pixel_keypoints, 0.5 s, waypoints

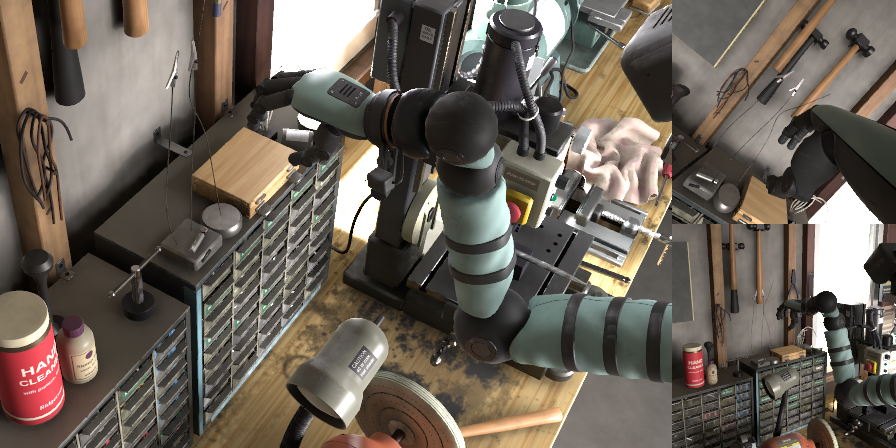R -67 -101 1138, -55 34 76, -69 -71 -18, 48, tips 15 16 124, 23 78 125, 5 80 125, -14 81 122, -35 81 110. Base. Camera 2129, 9 -70 -71

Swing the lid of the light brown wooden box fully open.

R552405598498467588468402578t500497500i500502500m500501500r500500500l500500500 B500500500
